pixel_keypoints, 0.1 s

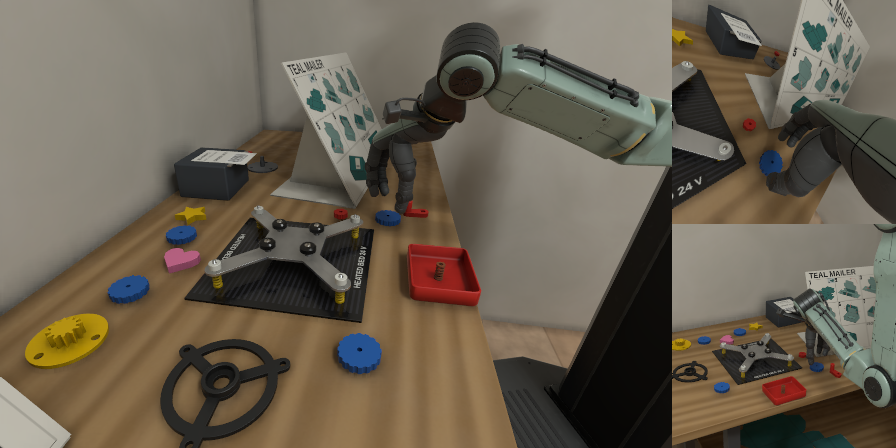R 98 -53 647, -2 88 48, -37 -45 81, 58, tips 20 18 149, 31 94 150, 8 95 150, -13 48 80. Camera 317, 2 -88 -48

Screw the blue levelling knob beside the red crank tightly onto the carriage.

R559363507562472510543450502t499500500i500499500m500501500r500501500
